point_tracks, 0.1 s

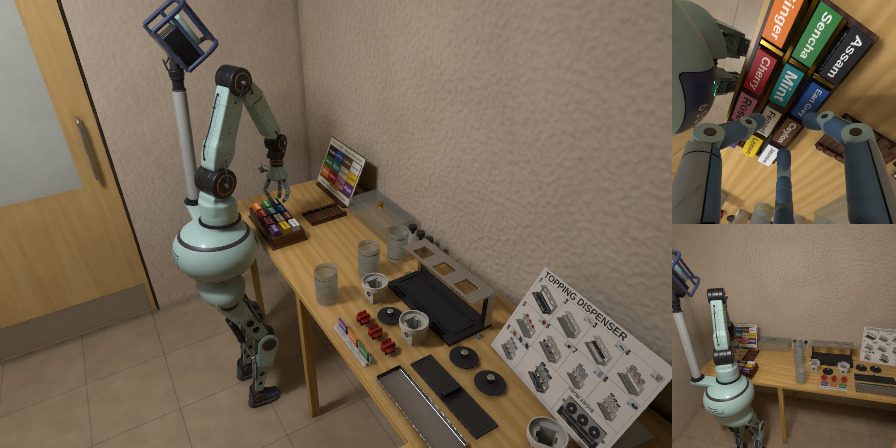R -256 -115 2089, -1 92 39, 89 -17 42, 49, tips 0 -33 147, 29 16 146, -28 16 146. Base. Camera 1130, -5 -85 -53
0: (276.0, 170.9, 2.042)
1: (269.7, 198.1, 2.075)
2: (284.4, 195.8, 2.104)
3: (0.000, -0.033, 0.147)
4: (0.029, 0.016, 0.146)
5: (-0.028, 0.016, 0.146)
base: (0.000, 0.000, 0.000)

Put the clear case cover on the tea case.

0: (276.9, 175.6, 2.012)
1: (270.9, 203.9, 2.034)
2: (285.8, 201.9, 2.063)
